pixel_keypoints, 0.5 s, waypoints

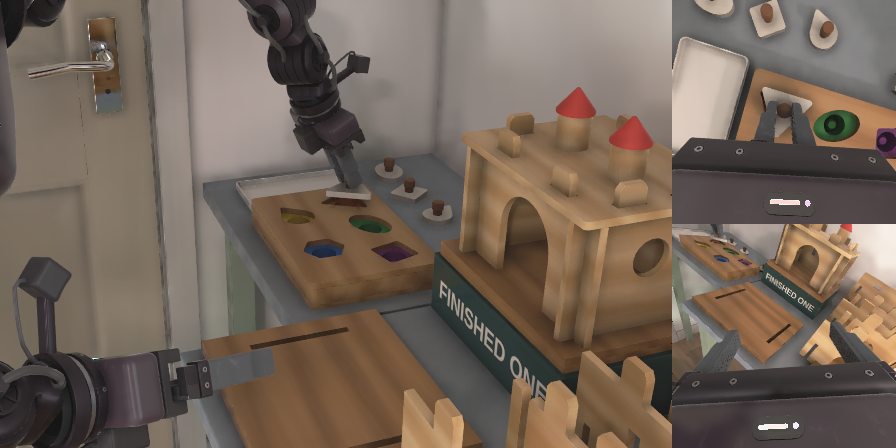R -105 117 771, 61 -4 79, 77 -17 -61, 110. L 18 -71 1416, 33 73 60, 55 37 -75, 17. Base. Camera 629, 1 -90 -43

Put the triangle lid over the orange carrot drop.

R248756500 L480337504513438505502427503 B500500500
